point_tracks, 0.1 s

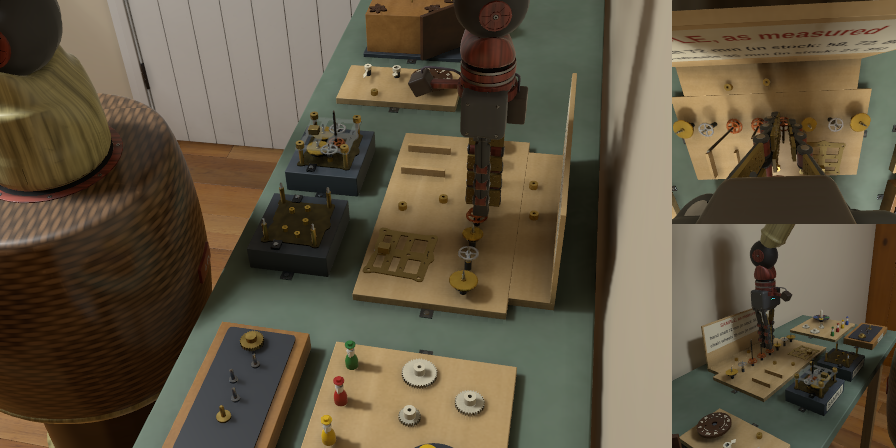R 192 -35 1102, 8 76 64, -25 64 -73, 12. Camera 744, -8 -76 -64
0: (484.8, 119.5, 1.025)
1: (482.8, 189.1, 1.114)
2: (479.9, 204.2, 1.091)

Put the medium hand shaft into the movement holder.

0: (484.8, 119.8, 1.026)
1: (482.1, 192.3, 1.110)
2: (480.3, 201.7, 1.096)
